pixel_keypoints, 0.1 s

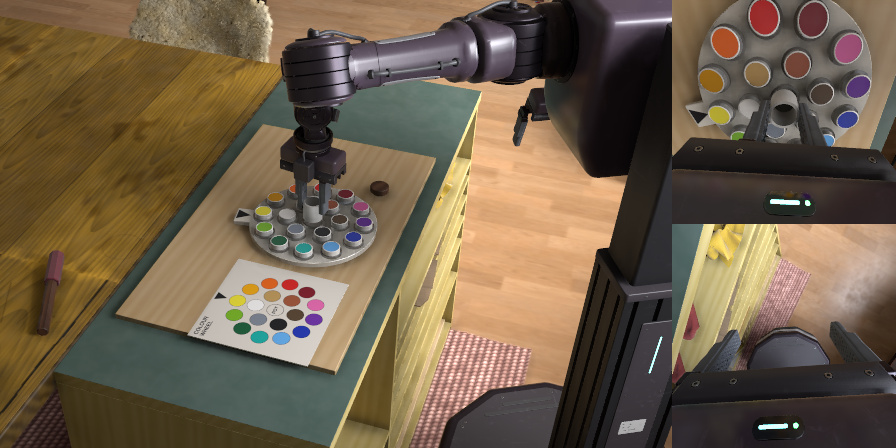R 422 -177 1914, -8 60 79, 98 -10 17, 110. L -43 -38 1751, -2 79 61, 89 29 -35, 33. Base. Camera 1100, 2 -80 -61

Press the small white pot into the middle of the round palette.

R723305500 L476386500487472501466462499 B500500500
